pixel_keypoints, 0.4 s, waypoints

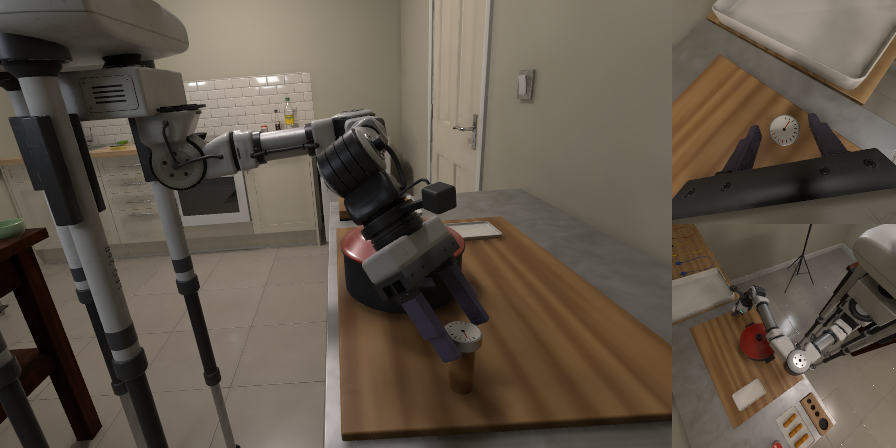R 138 116 403, 54 83 -13, -66 31 -69, 65. Camera 345, -7 -94 -34

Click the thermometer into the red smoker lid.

R564528503633648472616681537
